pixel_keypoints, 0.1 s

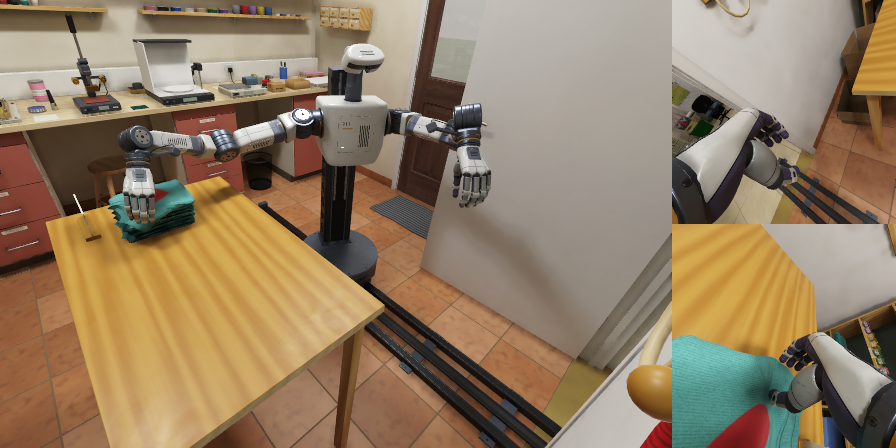R -565 -28 976, -19 86 47, 46 50 -73, 46, tips 15 16 124, 21 77 125, 4 77 125, -13 78 122, -28 79 109. L 342 -72 890, -5 88 47, -5 -48 88, 46, tips 15 -16 124, 21 -77 125, 4 -78 125, -13 -78 121, -28 -80 109. Base. Camera 625, 5 -83 -55

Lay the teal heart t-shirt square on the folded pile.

R311434505314481501315495508t500500500i500500500m500500500r500500500 L633396500617451504627468496t500500500i500500500m500499500r500500500l500500500 B500500500
